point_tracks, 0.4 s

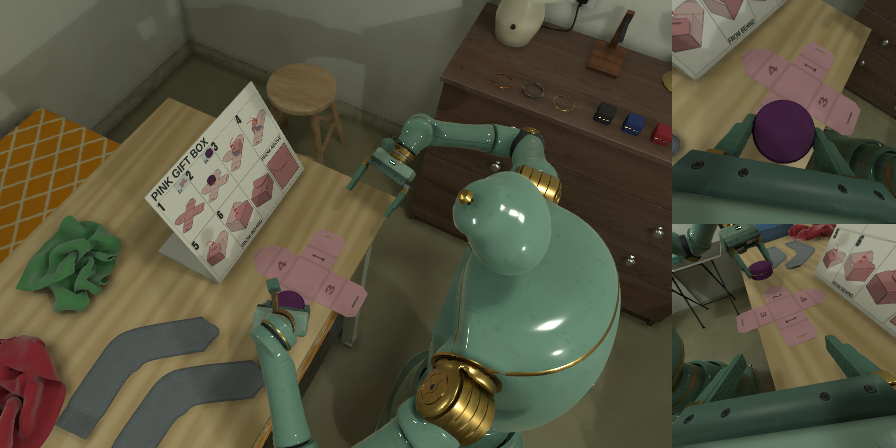R 85 -63 1377, -59 81 9, -75 -58 31, 110. L -110 191 1235, 4 -12 99, 99 11 -3, 77. Base. Camera 1226, 4 -55 -84
0: (396.7, 159.4, 1.367)
1: (388.6, 212.9, 1.357)
2: (349.0, 183.8, 1.398)
10: (278.8, 322.7, 1.116)
11: (307.6, 309.4, 1.234)
12: (265.5, 304.5, 1.237)
base: (0.000, 0.000, 0.000)

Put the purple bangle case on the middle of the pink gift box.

0: (357.2, 181.1, 1.373)
1: (358.4, 235.2, 1.364)
2: (314.2, 212.4, 1.396)
10: (290.8, 282.7, 1.185)
11: (319.2, 276.8, 1.299)
12: (284.5, 267.7, 1.308)
